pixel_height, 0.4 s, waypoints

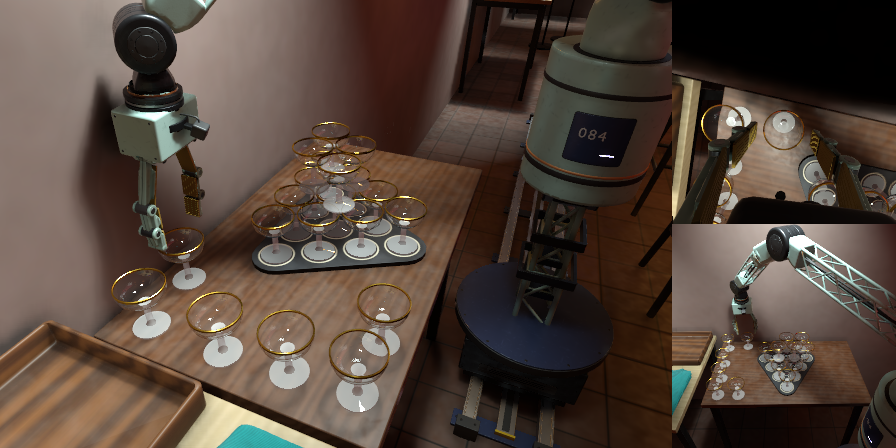R -308 501 729, -6 100 2, 32 0 95, 106. Base. Camera 647, 0 57 82, 100 0 0

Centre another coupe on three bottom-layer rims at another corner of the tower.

R179240101500500500500 B500500500
